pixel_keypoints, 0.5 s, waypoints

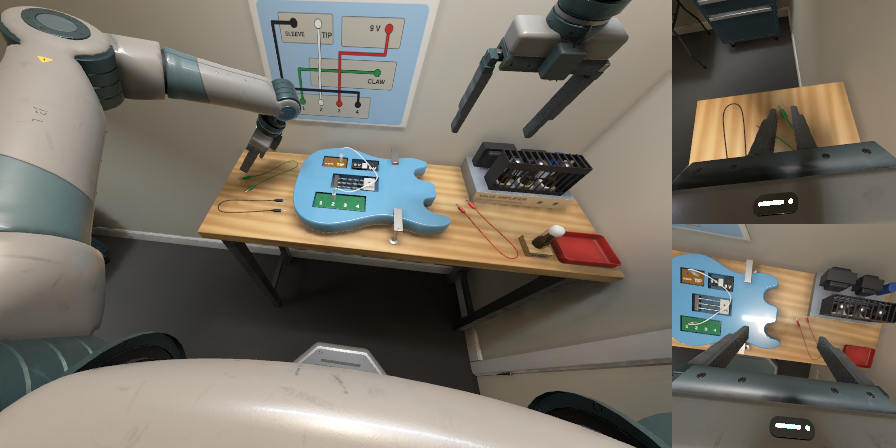R 308 -191 444, 2 40 92, 99 10 -7, 128. L -281 -188 716, -61 41 68, 11 -81 58, 26. Base. Camera 535, 0 -58 -82

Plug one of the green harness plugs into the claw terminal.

R703257503616350501695358500 L423383562412418546411432548 B500499500
